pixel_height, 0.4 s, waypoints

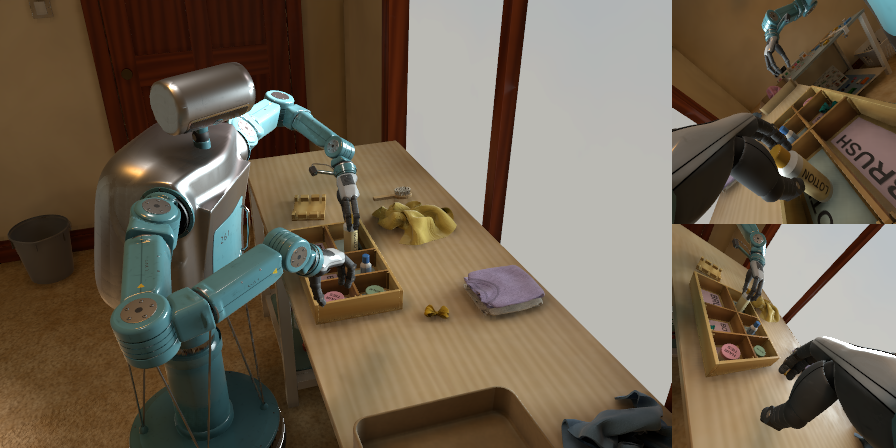R -32 742 1051, 11 98 14, 65 -18 74, 54, tips 15 12 124, 21 81 125, 4 82 125. L 11 813 1470, 7 97 -25, -23 26 94, 42, tips 15 -18 124, 24 -76 125, 7 -75 125. Base. Camera 915, -2 48 87, 100 3 0

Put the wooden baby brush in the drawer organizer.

R332289172500500500501t500499500i500500500m500500500 L352200167500490501506t500503500i499497500m500497500 B500500500
